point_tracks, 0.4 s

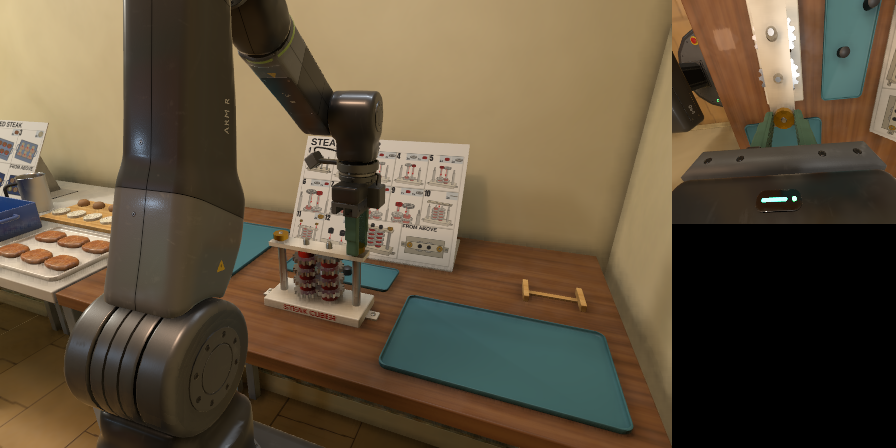R 37 37 717, 1 93 36, 43 -33 84, 28. Base. Camera 443, -1 -93 -37
0: (356.6, 178.1, 0.673)
1: (350.6, 248.7, 0.696)
2: (361.0, 238.6, 0.737)
base: (0.000, 0.000, 0.000)

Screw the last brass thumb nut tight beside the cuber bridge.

0: (356.9, 178.5, 0.673)
1: (349.1, 250.3, 0.692)
2: (362.4, 237.4, 0.742)
